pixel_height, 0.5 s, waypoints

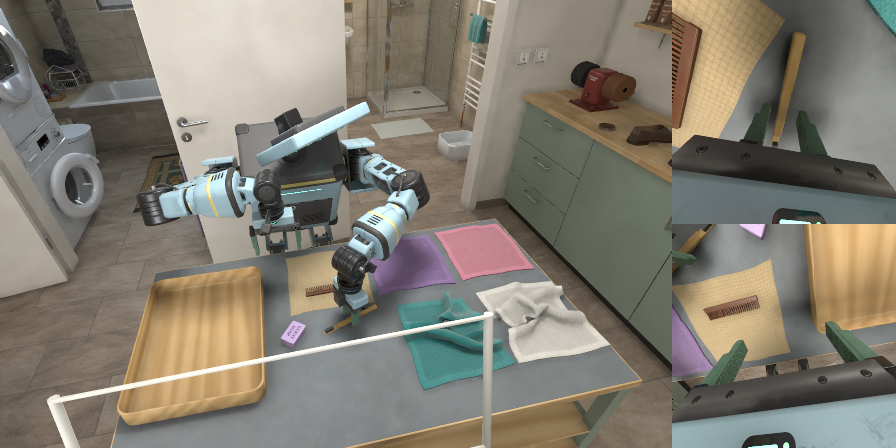R -200 728 868, 0 100 0, -98 0 -19, 110. L 6 884 737, 0 100 1, 50 1 -86, 37. Base. Camera 910, -3 60 80, 100 4 0

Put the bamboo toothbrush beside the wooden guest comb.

L351318013500499500497
